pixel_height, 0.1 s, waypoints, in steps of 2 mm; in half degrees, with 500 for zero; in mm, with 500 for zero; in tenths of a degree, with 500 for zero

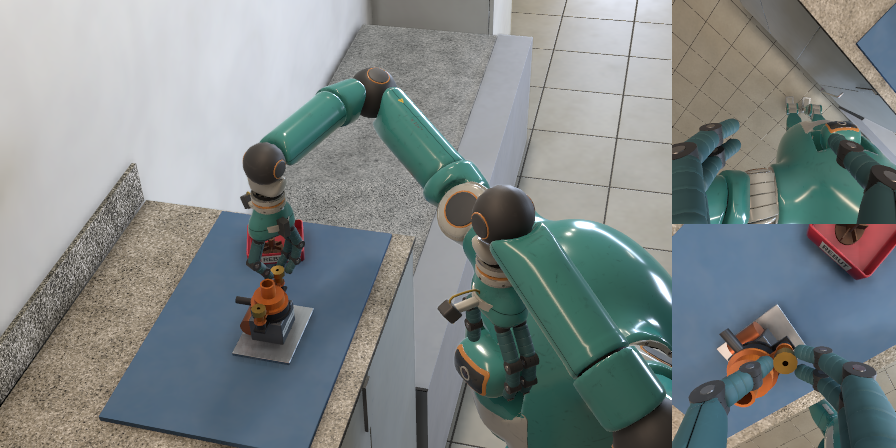R -184 1240 1446, -1 100 0, 75 0 66, 21, tips 0 -19 145, 12 19 146, -12 19 146. L 147 988 952, -1 100 0, -40 0 92, 92, tips 0 55 145, 12 -54 147, -12 -54 147. Base. Camera 2288, -4 62 78, 100 6 0

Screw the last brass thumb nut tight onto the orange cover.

R276267524500538500494t500502500i500497500m500496500 L494358650500500500501t500500500i500500500m500500500 B500500500
